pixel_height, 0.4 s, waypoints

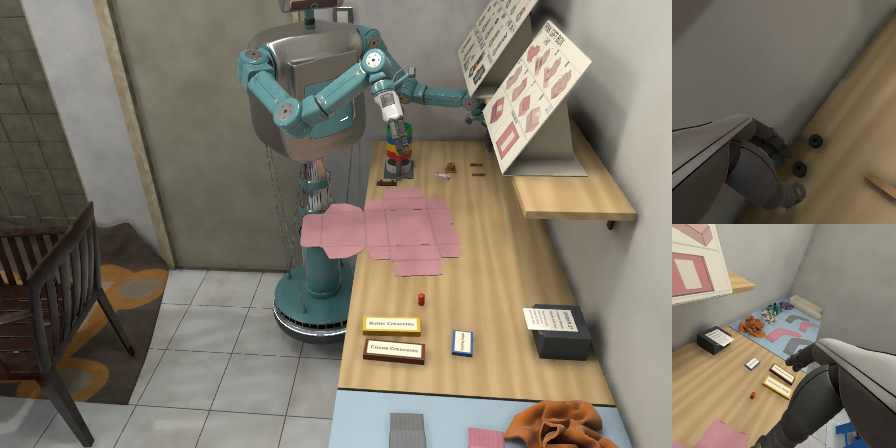R 156 581 1338, 30 95 -4, -8 -2 -100, 96, tips 15 -17 120, 21 110 123, 4 111 122. L 597 900 1955, 5 100 1, -94 4 35, 34, tips 15 -22 124, 24 -71 125, 6 -72 125. Base. Camera 988, -2 53 85, 100 5 0

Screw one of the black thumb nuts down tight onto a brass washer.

R403141406500500500500t500500500i500501498m500500500 L507153068498473502499t500500500i501500501m500500500 B500500500
